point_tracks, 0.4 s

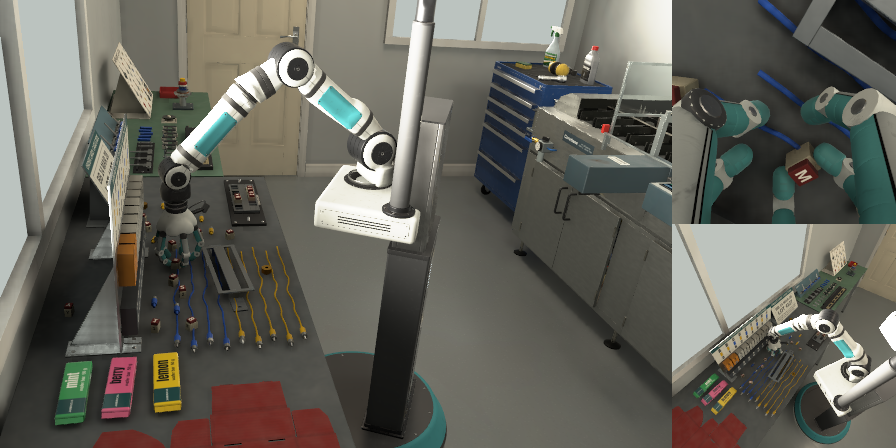R -431 90 1751, -8 87 49, -7 48 -87, 48, tips 0 -31 147, 32 -10 146, 19 26 146, -19 26 147, -32 -11 146. Base. Camera 883, 8 -90 -42
0: (175.7, 217.4, 1.693)
1: (180.9, 249.3, 1.781)
2: (173.9, 262.4, 1.722)
3: (0.000, -0.031, 0.147)
4: (0.032, -0.010, 0.146)
5: (0.019, 0.026, 0.146)
6: (-0.019, 0.026, 0.147)
7: (-0.032, -0.011, 0.146)
base: (0.000, 0.000, 0.000)

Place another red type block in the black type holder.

0: (175.6, 214.1, 1.689)
1: (180.8, 246.2, 1.777)
2: (173.8, 259.1, 1.718)
3: (0.000, -0.032, 0.147)
4: (0.030, -0.010, 0.146)
5: (0.018, 0.026, 0.146)
6: (-0.018, 0.025, 0.147)
7: (-0.030, -0.010, 0.146)
